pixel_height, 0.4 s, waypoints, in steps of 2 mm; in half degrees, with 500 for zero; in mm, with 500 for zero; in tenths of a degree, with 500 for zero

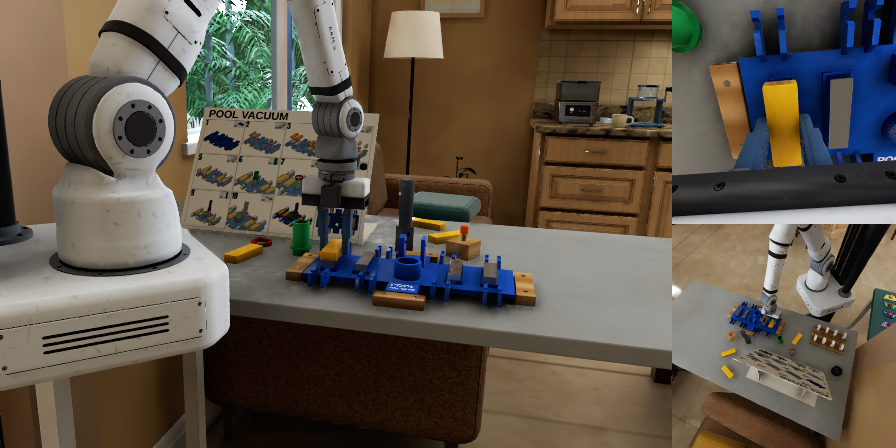R 4 295 1022, 0 100 0, 97 0 -25, 29. Base. Camera 1169, 1 24 97, 100 -2 0

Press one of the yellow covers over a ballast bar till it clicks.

R334249433500500500489 B500500500
